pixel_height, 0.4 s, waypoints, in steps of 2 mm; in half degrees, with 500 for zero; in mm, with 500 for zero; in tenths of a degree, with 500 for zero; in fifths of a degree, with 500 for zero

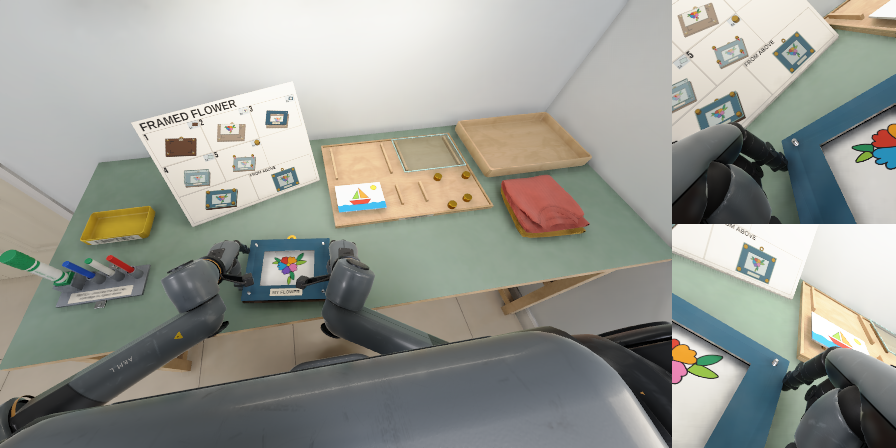R -3 623 269, -10 99 3, 7 -2 100, 61, tips 18 -6 123, 28 100 125, 6 44 75, -13 40 67. L -245 621 268, 6 100 4, 17 3 -99, 56, tips 12 3 124, 28 -95 127, 6 -44 73, -13 -41 65. Base. Head -9 57. Camera 1410, 0 84 54, 100 0 0

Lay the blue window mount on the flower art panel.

R334265394499499501506t506497499i501506498m500500499r500500500 L241266395499501499510t505508499i501491498m500500501r500501501 B500500500
